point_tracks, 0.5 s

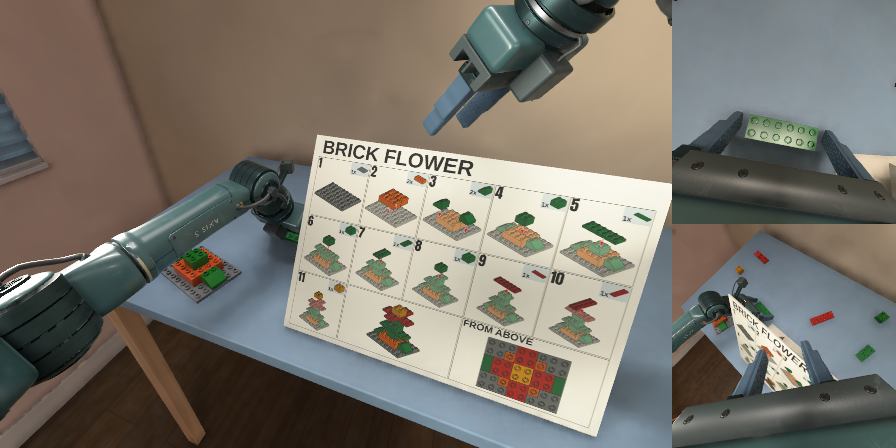R 136 -124 366, -31 37 88, 86 -29 43, 46. L -74 21 674, 26 41 87, 88 27 -39, 110. Base. Head -11 35. Camera 421, 0 -82 -57
0: (542.2, 22.2, 0.261)
1: (430.6, 121.9, 0.352)
2: (469.9, 113.5, 0.380)
10: (277.3, 207.8, 0.569)
11: (326.6, 241.8, 0.649)
12: (276.5, 224.6, 0.699)
base: (0.000, 0.000, 0.000)
head: (-0.199, 0.612)

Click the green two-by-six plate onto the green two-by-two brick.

10: (277.3, 207.7, 0.569)
11: (321.4, 240.0, 0.654)
12: (281.0, 226.1, 0.694)
head: (-0.197, 0.611)
